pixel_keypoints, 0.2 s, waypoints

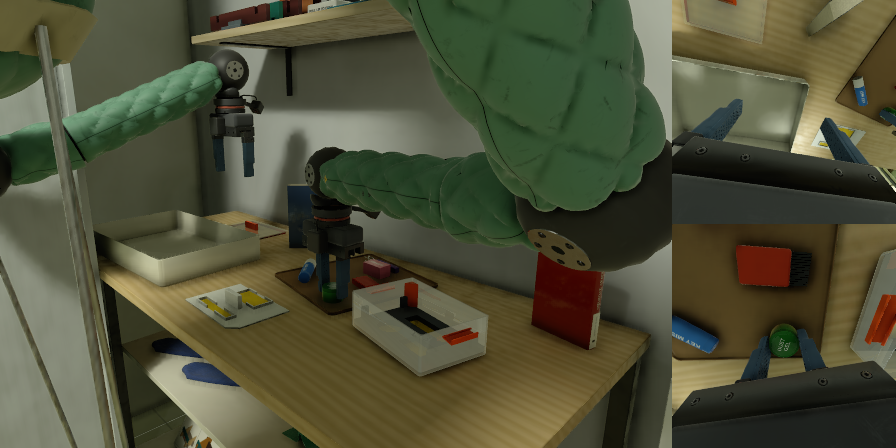R -5 115 880, 1 97 25, 68 18 -71, 38. L -228 -124 1093, 1 97 25, 68 18 -71, 110. Camera 1097, -1 -97 -25

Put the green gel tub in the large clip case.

R496478490488569489506581491 L395334500414420500383412500
